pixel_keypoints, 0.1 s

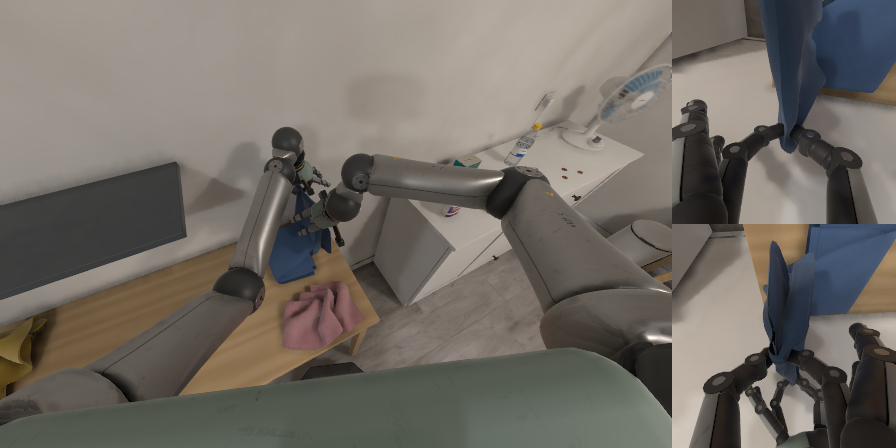R -47 -22 703, -26 9 96, -88 38 -28, 4, tips 0 -18 144, 23 78 145, 0 4 143, -23 87 141. L -116 -118 772, 1 34 94, -89 44 -15, 1, tips 0 14 143, 23 -88 141, 0 -5 145, -23 -78 145. Base. Head -6 52. Camera 768, 0 -61 -79

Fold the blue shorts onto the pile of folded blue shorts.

R491479508485486505481488509t500524488i500500500m500470480r500500500 L459416511464446511467445509t500478489i500499500m500531478r500499500 B500500500 E500499
